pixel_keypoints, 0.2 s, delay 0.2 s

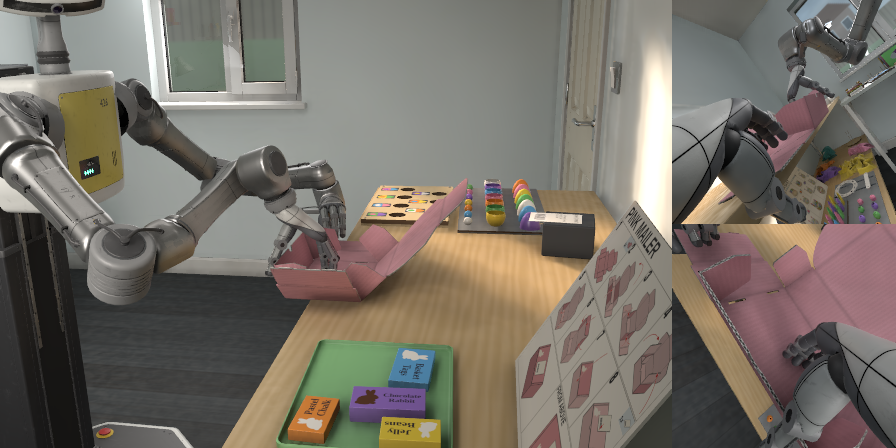R -77 98 1396, -18 96 21, 95 12 28, 103, tips 9 -8 133, 25 112 135, 6 110 134, -11 113 131. L -13 50 1670, 8 86 -50, -4 51 86, 80, tips 11 -3 134, 25 -100 136, 6 -98 136, -11 -99 131. Base. Camera 1347, -3 -96 -28

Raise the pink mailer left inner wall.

R475498503432573501491587504t500498500i499500500m501524496r500500500 L491453481494529479495502482t500500500i500500500m500502500r500502500 B500500500
